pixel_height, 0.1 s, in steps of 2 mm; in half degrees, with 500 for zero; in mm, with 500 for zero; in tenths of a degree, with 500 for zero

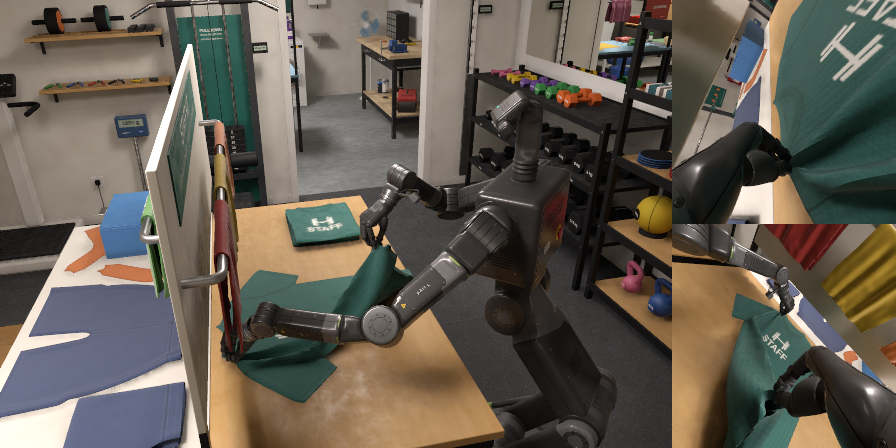R 95 811 1493, 0 100 0, -89 0 -46, 0, tips 15 38 125, 21 51 126, 8 51 126, -12 47 122, -27 49 110. L -315 1015 1214, -35 93 -15, 49 5 -87, 0, tips 14 -46 124, 22 -57 127, 3 -46 125, -12 -47 122, -28 -49 110. Base. Camera 1837, -2 44 90, 100 3 0

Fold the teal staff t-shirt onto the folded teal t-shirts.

R375241515500499500500t507545473i497474487m496487493r500500500l500500500 L238354415500500500500t508456473i497530486m502511493r500500500l500500500 B500500500
